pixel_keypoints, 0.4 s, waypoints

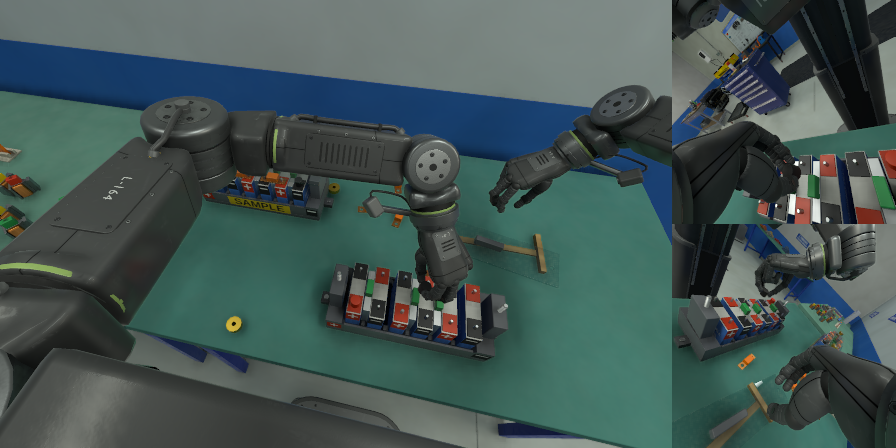R 330 -37 578, -1 58 82, -100 7 -7, 23, tips 12 22 104, 20 57 105, 5 57 105, -8 34 55, -18 32 50. L 143 98 484, 0 57 82, -40 -75 52, 11, tips 12 -26 104, 20 -49 105, 6 -50 105, -9 -36 47, -18 -35 43. Base. Head 12 55. Camera 1467, 0 -57 -82

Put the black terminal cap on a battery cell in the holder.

R721388516695459511670459517t500500500i500500500m500500500r500500500l500500500 L686584468643622470649641480t502488497i499506498m499505498r500500500l500501500 B500500500 E501500
